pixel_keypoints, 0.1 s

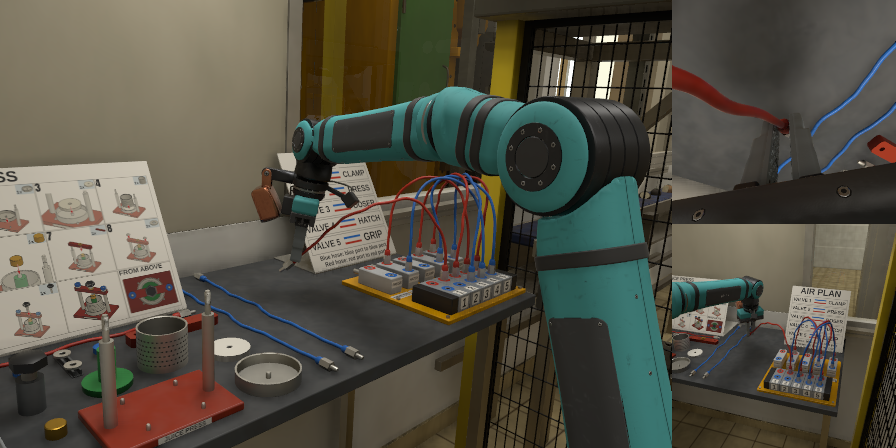R -78 60 1094, -20 96 21, -1 22 -98, 12. Base. Camera 402, 4 -97 -22

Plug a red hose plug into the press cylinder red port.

R474437521473522517473526528 B500500500
